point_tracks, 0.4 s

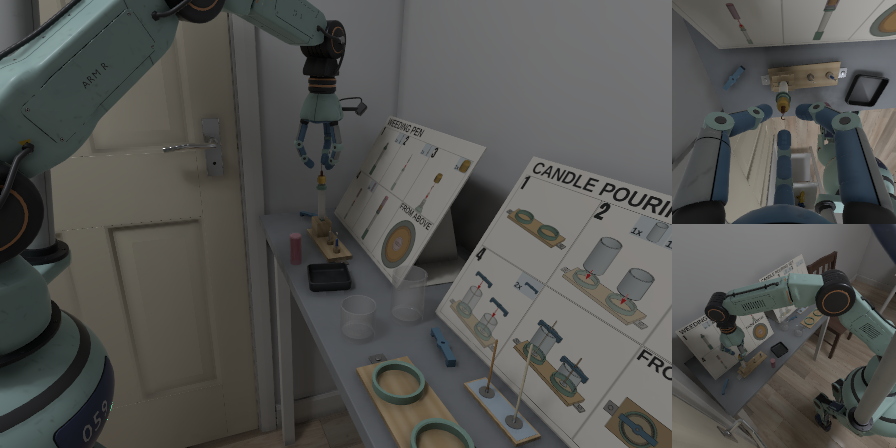R -33 -142 940, -3 93 37, -28 35 -89, 31, tips 0 -24 147, 21 12 146, -20 12 147. Base. Camera 1230, 1 -93 -38
0: (321.0, 105.5, 0.895)
1: (323.7, 157.9, 0.963)
2: (316.7, 162.8, 0.917)
3: (0.000, -0.024, 0.147)
4: (0.021, 0.012, 0.146)
5: (-0.020, 0.012, 0.147)
base: (0.000, 0.000, 0.000)

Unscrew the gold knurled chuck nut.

0: (320.7, 121.4, 0.909)
1: (324.5, 171.8, 0.977)
2: (316.2, 177.5, 0.931)
3: (0.000, -0.025, 0.146)
5: (-0.021, 0.012, 0.147)
